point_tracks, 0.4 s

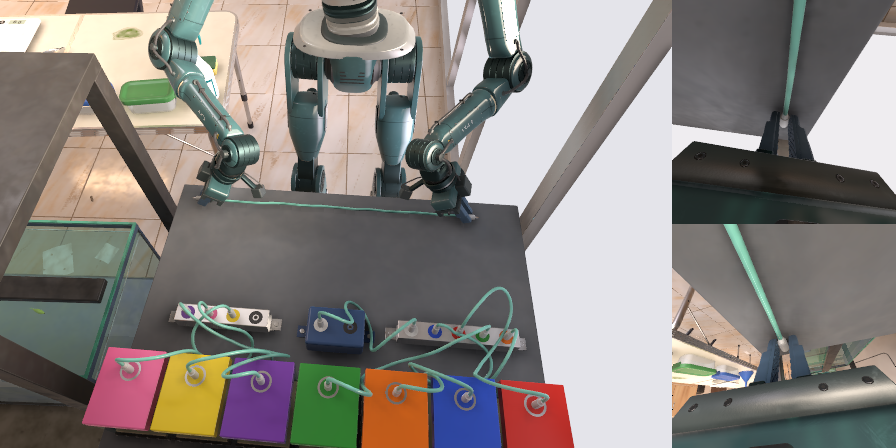R -308 -63 1065, -56 40 73, -8 84 -53, 15. L 296 -22 1034, 57 56 61, 25 -82 51, 13. Base. Camera 881, -1 -53 -85
0: (223.0, 171.3, 0.978)
1: (205.4, 190.0, 1.075)
2: (201.8, 202.1, 1.056)
10: (442.4, 181.0, 0.961)
11: (465.5, 207.3, 1.043)
12: (464.0, 219.1, 1.026)
base: (0.000, 0.000, 0.000)

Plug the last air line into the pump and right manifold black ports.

0: (221.6, 169.8, 0.970)
1: (204.1, 192.1, 1.063)
2: (201.9, 199.0, 1.052)
10: (443.6, 179.5, 0.953)
11: (465.1, 209.0, 1.033)
12: (464.4, 216.1, 1.022)
